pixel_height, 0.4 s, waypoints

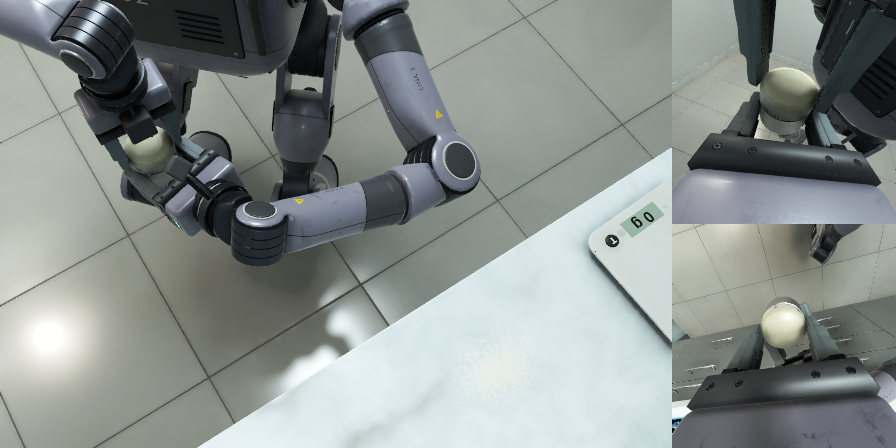R -235 796 447, 1 100 0, 86 -1 51, 61. L -232 839 446, -70 34 63, 67 0 74, 61. Camera 908, 0 92 39, 100 0 0

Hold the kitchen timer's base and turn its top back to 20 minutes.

R146142111500500500515 L156161069501500500490
